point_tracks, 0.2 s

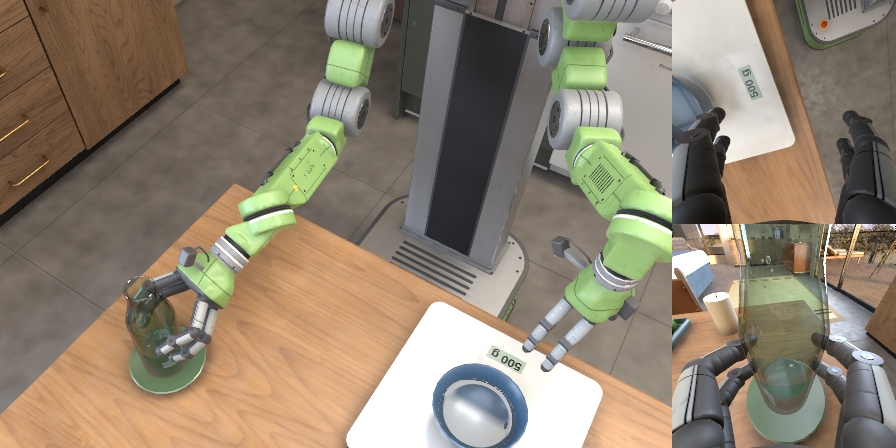R -276 169 973, -67 73 -15, -71 -55 44, 58, tips 19 -37 146, 18 37 146, -18 40 146, -18 -39 146. L 354 157 955, -7 61 79, 81 -43 41, 126, tips 18 74 147, 18 -74 147, -18 -74 147, -18 74 147. Camera 960, 0 -63 -78
0: (208.8, 275.2, 0.991)
1: (169.4, 350.3, 0.956)
2: (139.5, 317.9, 0.990)
3: (0.019, -0.037, 0.146)
4: (0.018, 0.037, 0.146)
5: (-0.018, 0.040, 0.146)
6: (-0.018, -0.039, 0.146)
10: (603.7, 284.9, 0.861)
11: (602.5, 304.6, 0.985)
12: (538.5, 353.1, 0.925)
13: (0.018, 0.074, 0.147)
14: (0.018, -0.074, 0.147)
15: (-0.018, -0.074, 0.147)
16: (-0.018, 0.074, 0.147)

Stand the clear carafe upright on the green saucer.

0: (209.0, 275.2, 0.992)
1: (166.5, 347.0, 0.960)
2: (142.3, 320.7, 0.988)
3: (0.019, -0.014, 0.139)
4: (0.018, 0.003, 0.135)
5: (-0.018, 0.005, 0.136)
6: (-0.018, -0.006, 0.136)
10: (603.7, 284.9, 0.861)
11: (602.5, 304.7, 0.985)
12: (538.5, 353.2, 0.925)
